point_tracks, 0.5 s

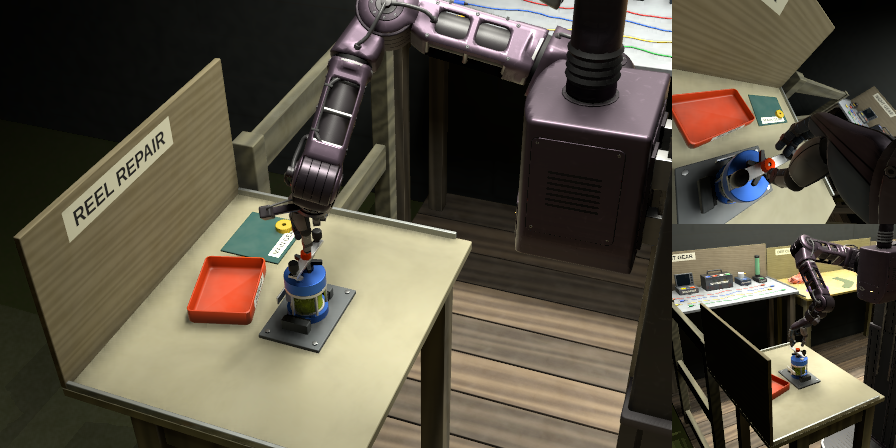R -51 25 1528, 6 80 60, -23 -57 79, 24, tips 13 21 105, 20 58 105, 5 58 105, -9 34 55, -18 33 50. Base. Camera 1075, -6 -80 -59
0: (297.3, 176.7, 1.457)
1: (306.3, 246.6, 1.511)
2: (300.8, 230.6, 1.546)
3: (0.013, 0.021, 0.105)
4: (0.020, 0.058, 0.105)
5: (0.005, 0.058, 0.105)
6: (-0.009, 0.034, 0.055)
7: (-0.018, 0.033, 0.050)
base: (0.000, 0.000, 0.000)

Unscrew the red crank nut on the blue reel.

0: (298.5, 184.1, 1.464)
1: (307.4, 253.3, 1.519)
2: (301.9, 237.2, 1.553)
4: (0.020, 0.057, 0.106)
